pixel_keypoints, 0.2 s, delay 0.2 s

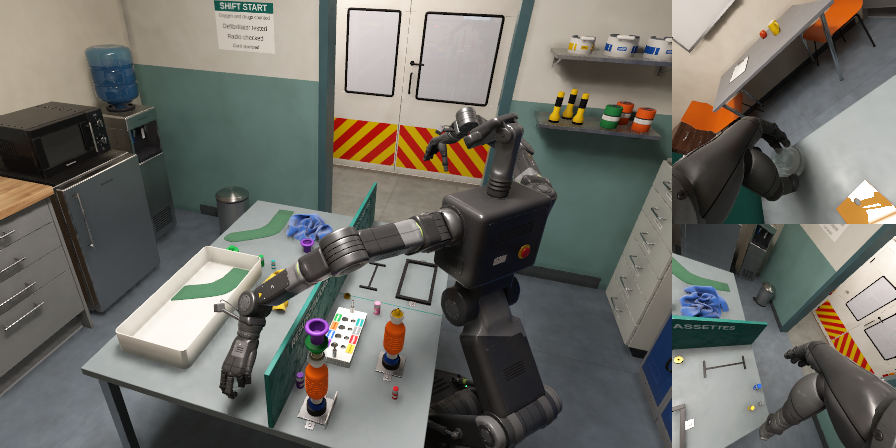R 387 -236 1656, -3 86 51, -47 -46 75, 96, tips 15 -12 123, 21 106 124, 4 106 125, -13 107 122, -28 104 102. L -264 426 1138, -3 87 50, 31 -47 83, 41, tips 15 -18 124, 24 -75 125, 6 -74 125, -10 -40 61, -21 -40 55. Base. Camera 1009, 3 -86 -50

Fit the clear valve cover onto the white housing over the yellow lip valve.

R603363500608416500589400500 L392640448401684447392704456t502474494i499513498m500512497r500499496l500499497 B500500500
